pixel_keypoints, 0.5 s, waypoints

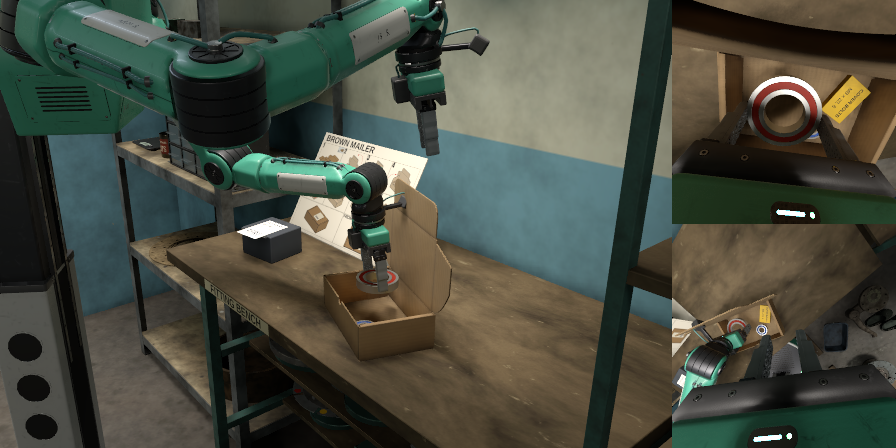R 149 -128 1014, 18 89 42, 7 42 -91, 30. L 83 110 1348, 12 92 37, 26 33 -91, 87. Base. Camera 669, -1 -94 -35

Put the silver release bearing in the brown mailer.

R583268500 L531541519545632522530602514 B500500500
